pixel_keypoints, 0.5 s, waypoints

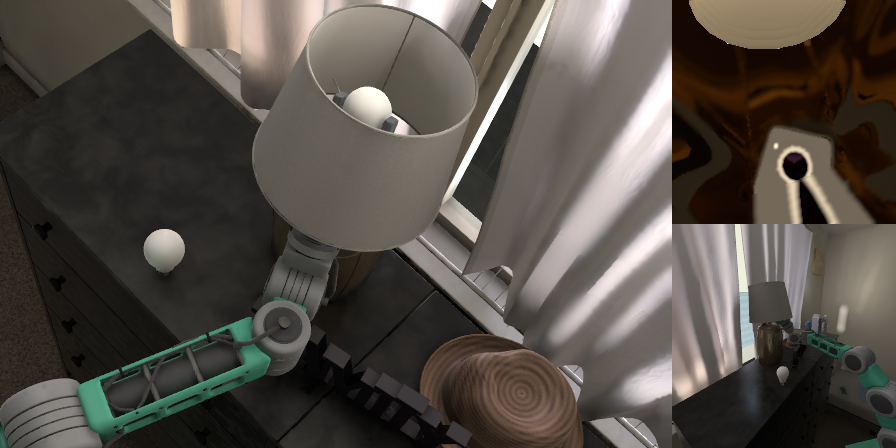R 33 -131 1084, 34 -83 -44, -85 -47 24, 58. Camera 1271, 16 -48 -87

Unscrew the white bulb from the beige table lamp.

R501465500555353502500321498
